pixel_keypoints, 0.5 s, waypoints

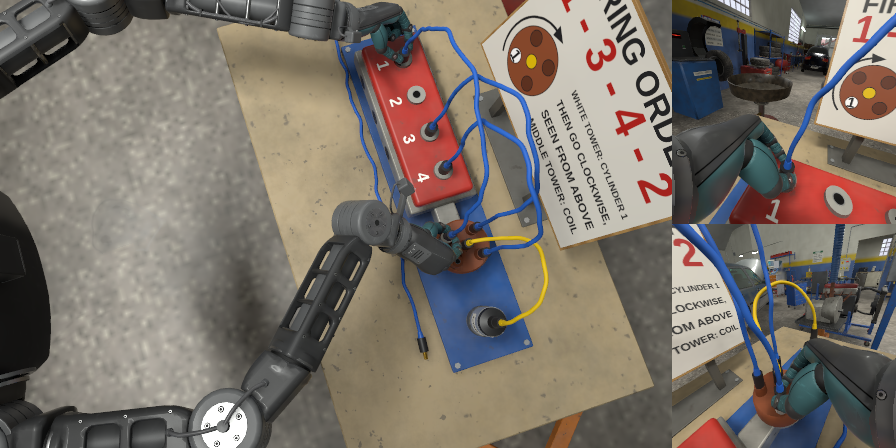R 208 23 992, 48 -23 85, 63 76 -15, 4, tips 18 33 124, 16 60 125, 7 46 62, -10 43 55. L 130 -336 1051, 52 47 71, -60 80 -10, 7, tips 16 -32 123, 16 -62 125, 7 -45 63, -10 -44 55. Base. Camera 1956, 0 -15 -99

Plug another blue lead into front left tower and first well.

R591545497609511497616523498t500529487i505471486m500499501r500499501 L538171499563247500569235499t502473489i505529486m500500500r500500500 B500500500
